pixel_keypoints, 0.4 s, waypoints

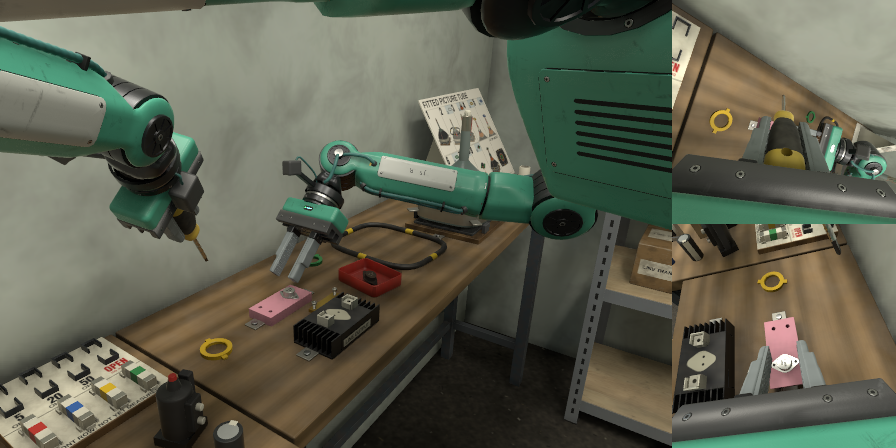R -81 76 800, -42 86 -29, -80 -20 57, 30. L -200 -5 633, -2 43 90, 33 -85 41, 31. Camera 414, 0 -94 -35

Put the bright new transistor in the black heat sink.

R484498509 L317420500350483490343502510
